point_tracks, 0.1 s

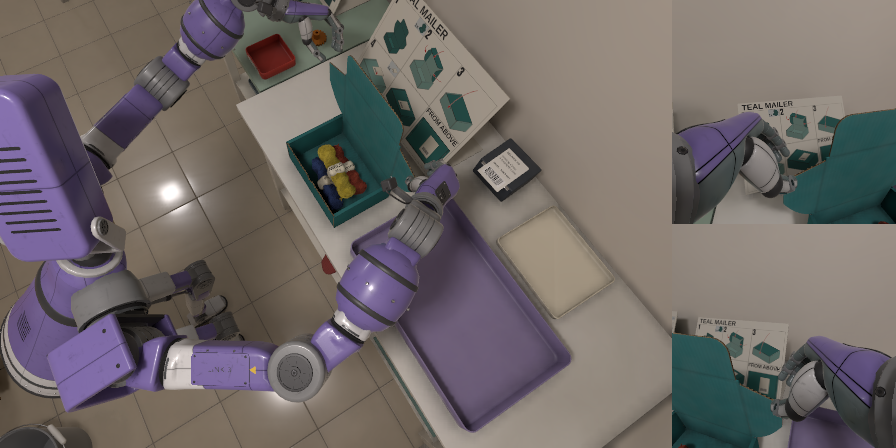R 178 -104 825, -18 -27 95, 87 -49 3, 29, tips 15 25 124, 21 69 125, 4 69 125, -13 69 121. L -15 -407 928, 41 66 63, -83 55 -4, 29, tips 15 -25 124, 21 -69 125, 4 -69 125, -12 -69 122. Base. Camera 1004, 0 -33 -95
0: (445.3, 183.0, 0.712)
1: (409.5, 179.1, 0.825)
2: (429.8, 167.5, 0.826)
3: (0.015, 0.025, 0.124)
4: (0.021, 0.069, 0.125)
5: (0.004, 0.069, 0.125)
6: (-0.013, 0.069, 0.121)
10: (305.7, -1.8, 0.852)
11: (320.1, 55.8, 0.926)
12: (337.4, 44.7, 0.929)
13: (0.015, -0.025, 0.124)
14: (0.021, -0.069, 0.125)
15: (0.004, -0.069, 0.125)
16: (-0.012, -0.069, 0.122)
base: (0.000, 0.000, 0.000)

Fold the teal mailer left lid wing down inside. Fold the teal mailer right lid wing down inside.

0: (444.8, 182.2, 0.716)
1: (409.6, 178.0, 0.828)
2: (427.6, 168.0, 0.831)
3: (0.015, 0.028, 0.124)
4: (0.021, 0.066, 0.125)
5: (0.004, 0.066, 0.125)
6: (-0.013, 0.066, 0.121)
10: (307.6, -0.1, 0.856)
11: (321.4, 57.2, 0.929)
12: (337.5, 47.3, 0.932)
13: (0.015, -0.028, 0.124)
14: (0.021, -0.068, 0.125)
15: (0.004, -0.067, 0.125)
16: (-0.012, -0.066, 0.122)
